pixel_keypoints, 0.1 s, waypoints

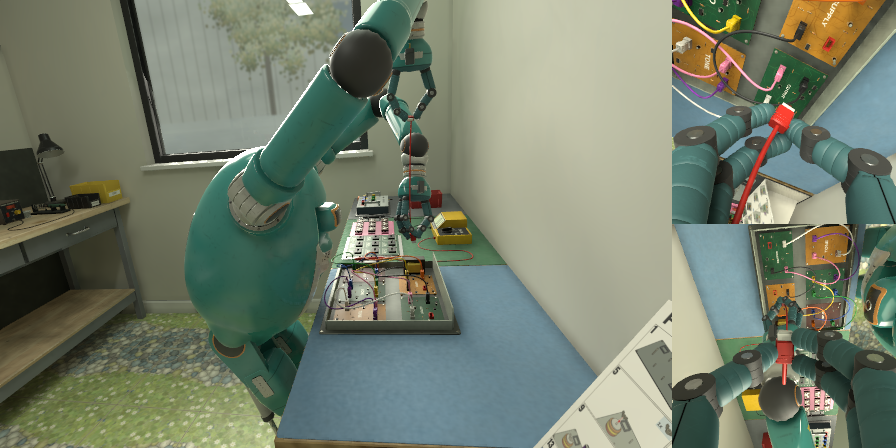R 166 -247 814, 10 91 41, -99 3 17, 10, tips 0 -13 145, 12 14 146, -12 13 146. L 208 24 968, -2 100 -9, 97 4 25, 0, tips 0 9 144, 12 -14 148, -12 -1 144. Base. Camera 501, -8 -96 -28

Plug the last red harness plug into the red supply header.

R573252496578339499570341497t500507498i500495498m500495498 L577441504580508504574508504t500491496i500514495m500502499 B500500500
